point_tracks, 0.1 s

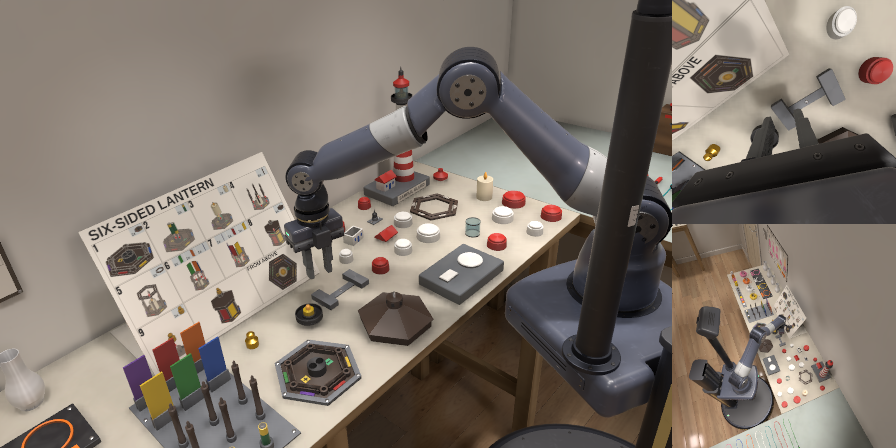R -35 94 1202, 9 85 51, 88 -31 36, 30. Base. Camera 772, -8 -85 -52
0: (312.0, 218.7, 1.141)
1: (307.4, 272.0, 1.193)
2: (328.8, 264.0, 1.211)
base: (0.000, 0.000, 0.000)

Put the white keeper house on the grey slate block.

0: (320.8, 205.2, 1.181)
1: (316.7, 257.9, 1.231)
2: (336.0, 249.2, 1.253)
